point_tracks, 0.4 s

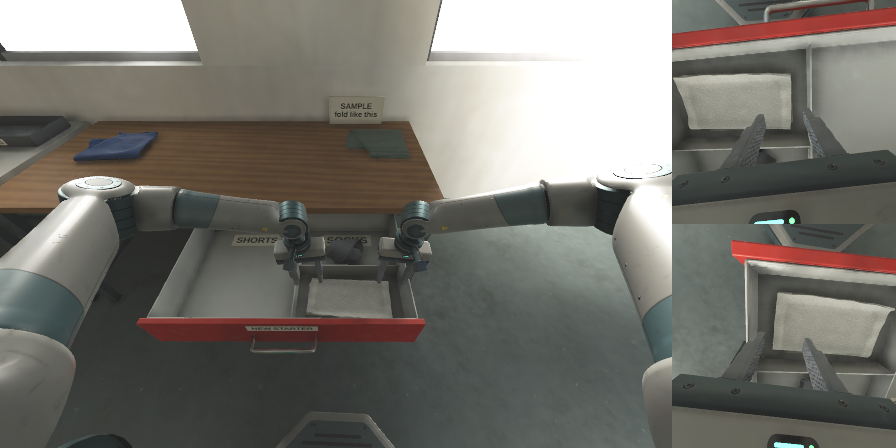R 169 169 760, -7 69 72, -99 -10 0, 62. L -85 168 762, 7 69 72, -100 9 1, 62. Base. Head 2 46. Camera 1444, 0 -69 -72
0: (400.6, 254.9, 0.673)
1: (403.7, 279.8, 0.760)
2: (376.9, 277.1, 0.760)
10: (300.8, 254.4, 0.675)
11: (294.0, 279.0, 0.762)
12: (320.7, 276.6, 0.761)
base: (0.000, 0.000, 0.000)
head: (0.035, 0.803)

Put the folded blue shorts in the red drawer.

0: (401.7, 238.9, 0.633)
1: (404.7, 269.4, 0.714)
2: (376.9, 260.0, 0.729)
10: (295.9, 238.4, 0.634)
11: (289.9, 268.8, 0.716)
12: (316.8, 259.1, 0.732)
head: (0.038, 0.804)
